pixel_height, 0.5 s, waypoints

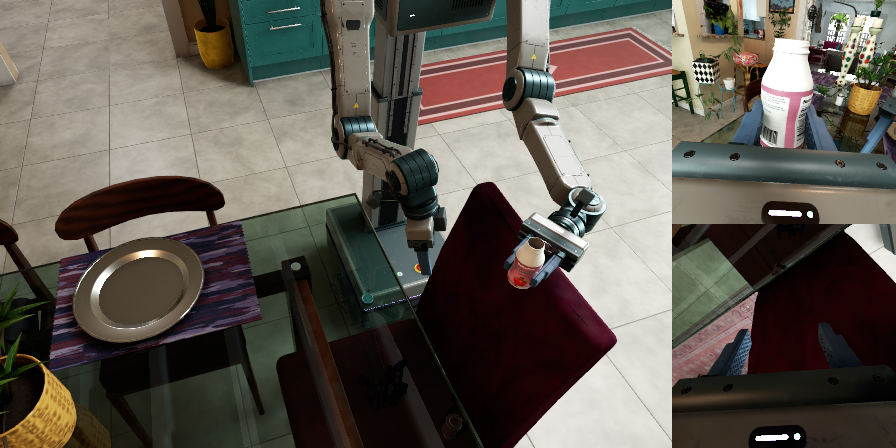R 182 775 623, 23 97 -12, 22 7 97, 74. L 322 683 511, -72 0 -69, -69 0 72, 41. Camera 1058, -1 74 67, 100 1 0

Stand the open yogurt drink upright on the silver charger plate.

R506225451494545473500 L522269375500500500496
